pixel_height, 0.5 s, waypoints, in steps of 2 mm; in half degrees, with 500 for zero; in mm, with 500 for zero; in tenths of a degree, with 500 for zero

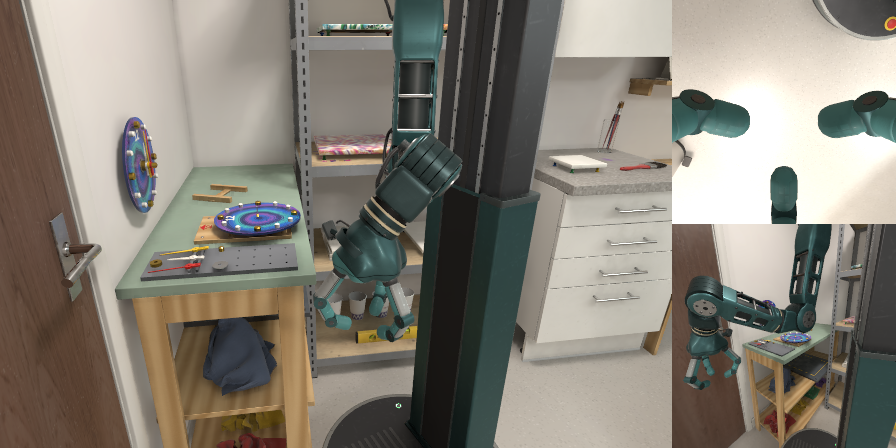R 44 367 514, 0 100 0, 99 0 12, 47, tips 0 -32 137, 27 16 137, -27 16 137. Base. Camera 1330, 0 38 93, 100 0 0

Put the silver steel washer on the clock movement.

R294292470500548499501t500500500i500500500m500500500
